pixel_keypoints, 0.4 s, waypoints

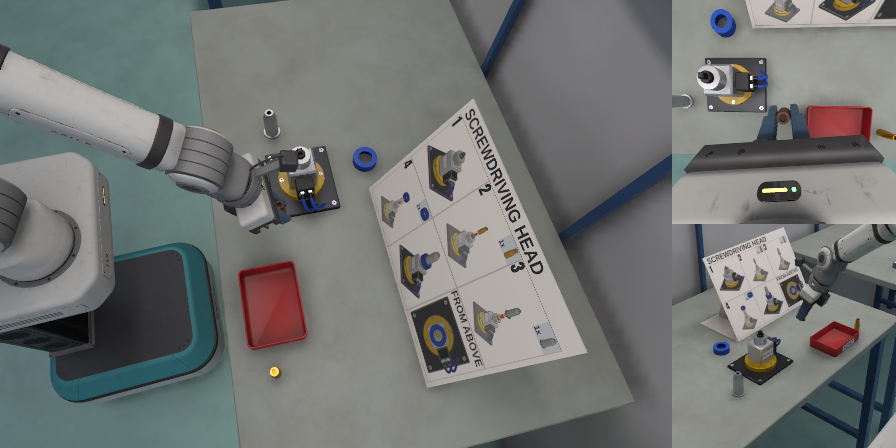R -96 -22 721, 33 26 91, 31 88 -36, 18. Camera 806, 4 -40 -92

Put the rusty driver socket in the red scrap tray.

R393588521430591515433613520
